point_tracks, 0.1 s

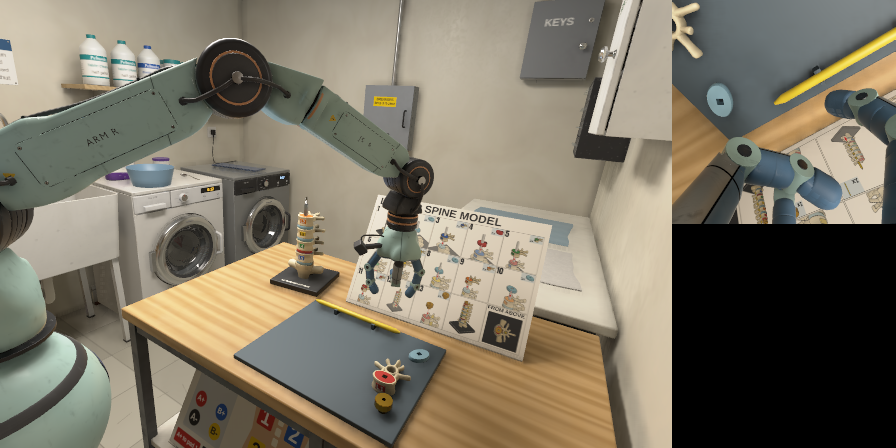R 119 148 754, -7 95 30, 10 -29 95, 58, tips 0 28 102, 36 21 146, -36 21 147. Base. Camera 1314, 6 -95 -30
0: (398.5, 239.8, 0.718)
1: (392.7, 302.6, 0.717)
2: (390.7, 284.7, 0.791)
3: (0.000, 0.028, 0.102)
4: (0.036, 0.021, 0.146)
5: (-0.036, 0.021, 0.147)
base: (0.000, 0.000, 0.000)

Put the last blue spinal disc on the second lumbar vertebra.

0: (398.2, 239.6, 0.718)
1: (392.4, 302.3, 0.717)
2: (390.5, 284.6, 0.791)
3: (0.000, 0.029, 0.102)
base: (-0.002, -0.022, 0.001)
